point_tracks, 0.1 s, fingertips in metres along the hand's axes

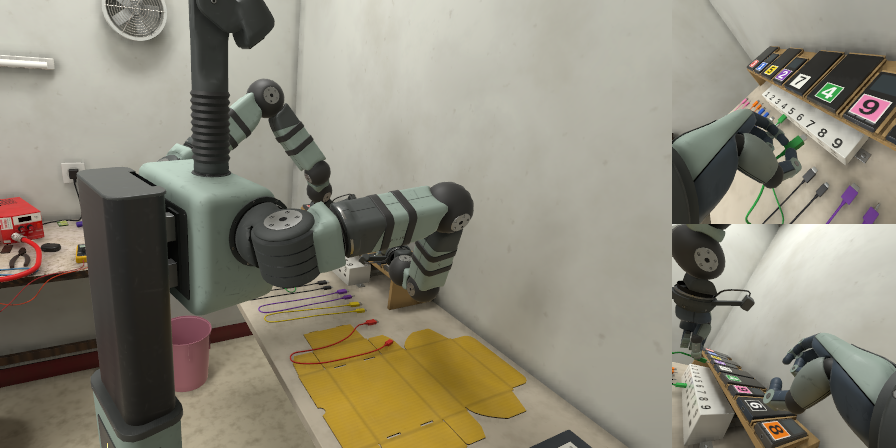R 123 48 1187, -30 19 94, 34 -90 29, 14, tips 14 21 90, 15 58 91, 5 37 63, -9 34 55. L -14 41 1348, 26 92 31, 26 25 -93, 2, tips 16 -28 92, 16 -48 92, 6 -37 53, -8 -36 46. Base. Camera 647, 8 -94 -33
0: (400.2, 233.3, 1.074)
1: (378.7, 246.3, 1.182)
2: (382.6, 235.0, 1.191)
3 thumb: (0.014, 0.021, 0.090)
4 index: (0.015, 0.058, 0.091)
5 middle: (0.005, 0.037, 0.063)
6 ring: (-0.009, 0.034, 0.055)
10: (320.1, 200.0, 1.310)
11: (331.4, 237.4, 1.337)
12: (329.6, 235.4, 1.358)
13 thumb: (0.016, -0.028, 0.092)
14 index: (0.016, -0.048, 0.092)
15 middle: (0.006, -0.037, 0.053)
16 ring: (-0.008, -0.036, 0.046)
base: (0.000, 0.000, 0.000)

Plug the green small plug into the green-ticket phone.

0: (400.2, 233.3, 1.074)
1: (378.8, 246.3, 1.182)
2: (382.6, 235.0, 1.192)
3 thumb: (0.014, 0.020, 0.090)
4 index: (0.014, 0.058, 0.091)
10: (319.3, 202.0, 1.313)
11: (328.9, 238.0, 1.356)
12: (326.7, 235.6, 1.374)
13 thumb: (0.018, -0.053, 0.072)
14 index: (0.021, -0.024, 0.071)
16 ring: (-0.008, -0.036, 0.047)
base: (0.000, 0.000, -0.001)
